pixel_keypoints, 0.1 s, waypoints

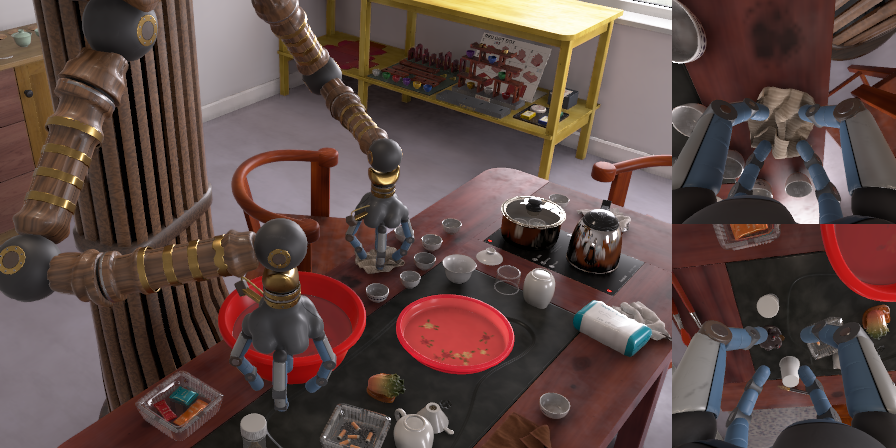R -89 273 1306, -1 85 52, 100 3 -2, 71, tips 0 -46 179, 45 0 179, 0 45 179, -45 0 179. L 112 78 1953, -2 85 52, -100 -3 1, 65, tips 0 43 179, 42 0 179, 0 -42 179, -42 0 179. Base. Camera 1108, 2 -85 -52

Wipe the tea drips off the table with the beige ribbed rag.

R446653500421733500476734500t500500500i500500500m500500500r500500500 L544484500526543500558544500t500500500i500500500m500500500r500500500 B501500500
